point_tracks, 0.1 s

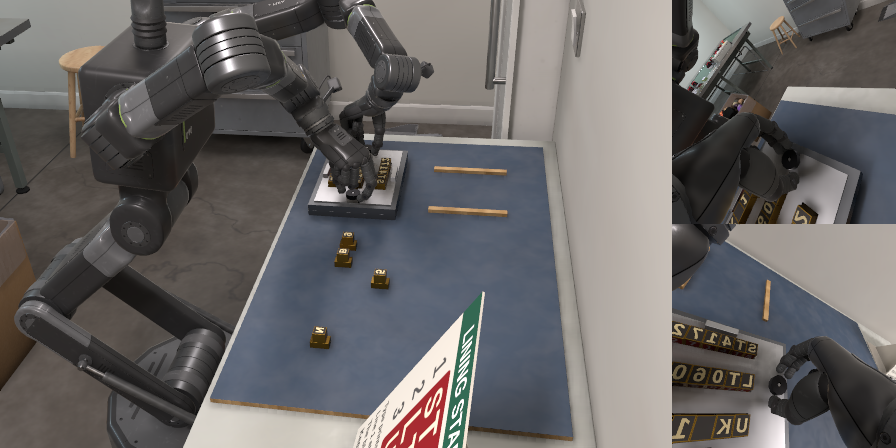R 32 -65 1434, 5 83 55, 84 26 -47, 32, tips 15 23 124, 24 71 125, 6 70 125, -10 41 60, -22 40 55. L 66 -167 1585, 4 84 54, 66 38 -64, 33, tips 15 -23 124, 23 -71 126, 7 -71 125, -10 -40 60, -22 -40 55. Base. Camera 1670, -5 -83 -55
0: (349.1, 133.2, 1.368)
1: (340.0, 186.0, 1.446)
2: (363.1, 192.6, 1.421)
3: (0.015, 0.023, 0.124)
4: (0.024, 0.071, 0.125)
5: (0.006, 0.070, 0.125)
6: (-0.010, 0.041, 0.060)
7: (-0.022, 0.040, 0.055)
10: (364.7, 92.1, 1.520)
11: (374.4, 148.7, 1.568)
12: (357.2, 140.8, 1.602)
13: (0.015, -0.023, 0.124)
14: (0.023, -0.071, 0.126)
15: (0.007, -0.071, 0.125)
16: (-0.010, -0.040, 0.060)
17: (-0.022, -0.040, 0.055)
base: (0.000, 0.000, 0.000)

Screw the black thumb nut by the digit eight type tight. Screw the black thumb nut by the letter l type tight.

0: (349.0, 133.1, 1.368)
1: (339.3, 186.3, 1.445)
2: (363.5, 192.1, 1.423)
6: (-0.010, 0.042, 0.063)
7: (-0.022, 0.040, 0.057)
10: (364.6, 92.0, 1.520)
11: (374.9, 148.2, 1.569)
12: (356.5, 140.9, 1.601)
13: (0.014, -0.023, 0.124)
14: (0.023, -0.072, 0.125)
15: (0.006, -0.071, 0.125)
16: (-0.010, -0.041, 0.064)
17: (-0.022, -0.040, 0.058)
